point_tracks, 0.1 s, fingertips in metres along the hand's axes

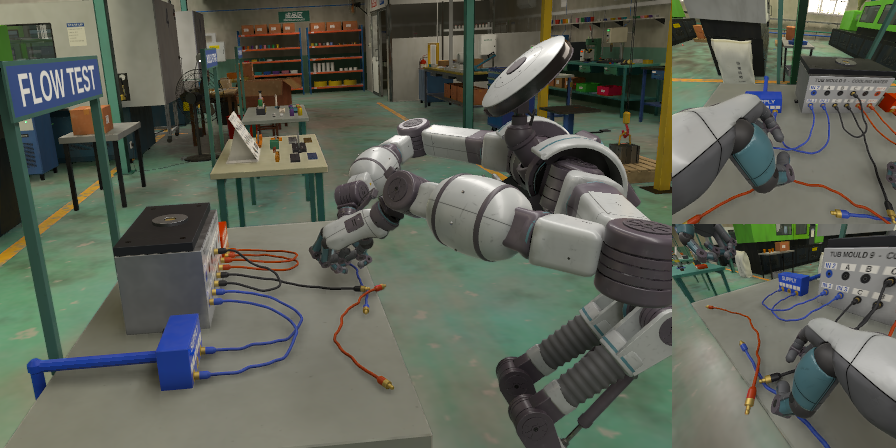R 50 132 1745, 38 90 -20, -80 21 -56, 23, tips 24 28 133, 25 88 135, 9 54 93. L 7 84 1391, -10 65 76, 96 -13 24, 9, tips 24 -37 133, 26 -80 135, 8 -54 93. Base. Camera 667, -5 -96 -28
0: (336.7, 231.5, 1.768)
1: (358.9, 268.7, 1.757)
2: (346.9, 272.6, 1.732)
3 thumb: (0.024, 0.028, 0.133)
4 index: (0.025, 0.088, 0.135)
5 middle: (0.009, 0.054, 0.093)
10: (344.1, 226.1, 1.300)
11: (344.3, 260.0, 1.394)
12: (331.7, 261.9, 1.387)
13 thumb: (0.024, -0.037, 0.133)
14 index: (0.026, -0.080, 0.135)
15 middle: (0.008, -0.054, 0.093)
base: (0.000, 0.000, 0.000)

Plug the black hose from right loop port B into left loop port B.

0: (336.6, 232.4, 1.768)
1: (358.9, 269.7, 1.757)
2: (346.8, 273.6, 1.732)
3 thumb: (0.024, 0.028, 0.134)
10: (344.2, 226.1, 1.300)
11: (344.4, 259.9, 1.395)
12: (331.6, 261.8, 1.387)
